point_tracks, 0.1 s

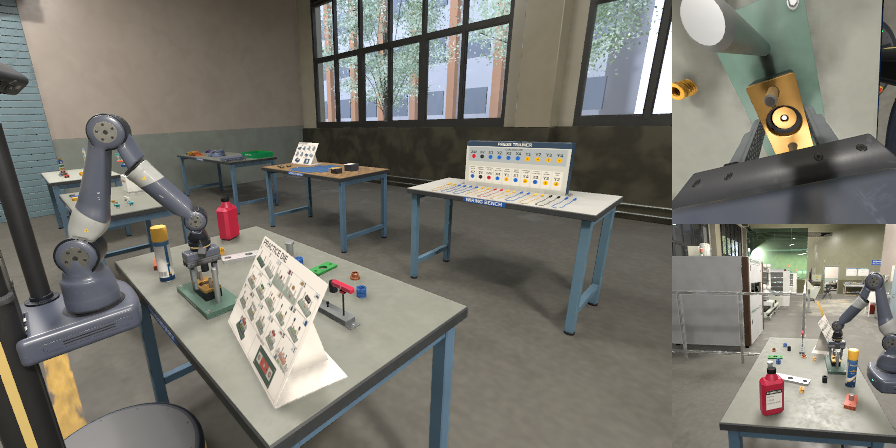R -440 197 1215, 4 96 29, -75 22 -63, 58. Base. Camera 580, -4 -96 -29
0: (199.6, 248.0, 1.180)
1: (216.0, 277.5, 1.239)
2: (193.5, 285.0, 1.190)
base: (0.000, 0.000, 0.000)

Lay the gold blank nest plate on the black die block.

0: (199.5, 248.3, 1.180)
1: (214.6, 278.3, 1.236)
2: (194.7, 284.9, 1.193)
